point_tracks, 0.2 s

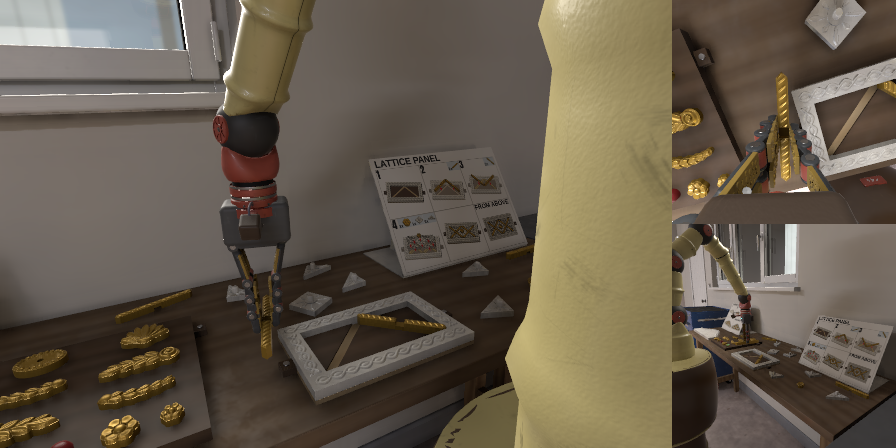R -108 138 558, 3 96 29, 98 -8 16, 13. Base. Camera 1160, -5 -96 -27
0: (257.6, 239.2, 0.523)
1: (253.9, 313.8, 0.555)
2: (275.9, 311.2, 0.561)
base: (0.000, 0.000, 0.000)

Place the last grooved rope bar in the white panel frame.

0: (281.8, 238.2, 0.523)
1: (282.1, 311.3, 0.560)
2: (295.3, 310.7, 0.560)
